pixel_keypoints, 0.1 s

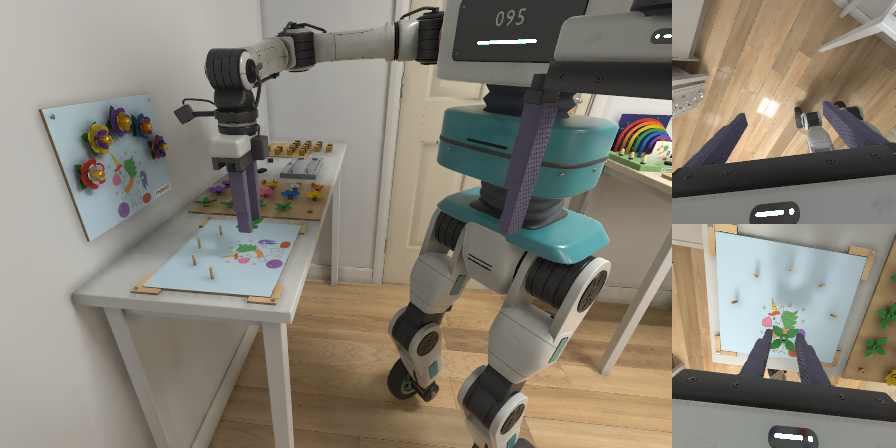R -165 -8 624, -1 89 45, 11 -45 89, 38. L 209 23 266, -2 89 45, -54 -39 75, 128. Base. Camera 352, 2 -89 -45

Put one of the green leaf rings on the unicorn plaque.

R383413424387521431398501428 L823304499670489500871617500 B500500500
